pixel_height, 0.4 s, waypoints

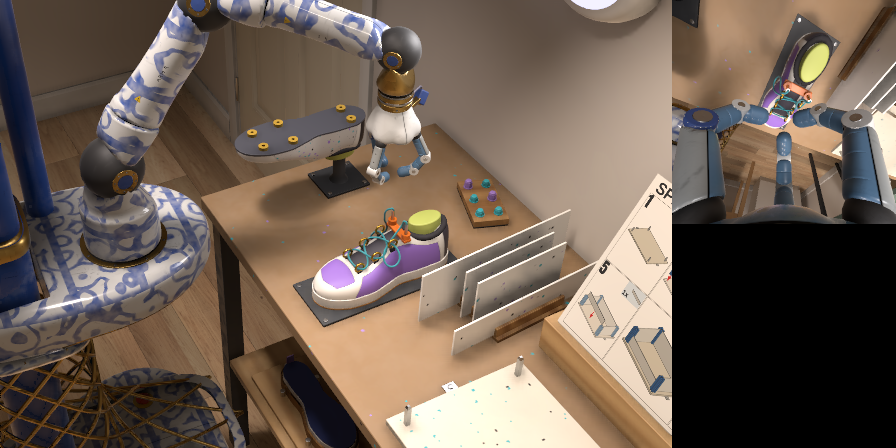R 115 1092 1429, 0 100 1, 44 1 -90, 28, tips 0 -27 133, 17 10 133, -16 10 133. Base. Camera 1313, 1 65 76, 100 -2 0

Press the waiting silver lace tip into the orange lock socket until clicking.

R403199189500538500484t500508497i490494495m510495495
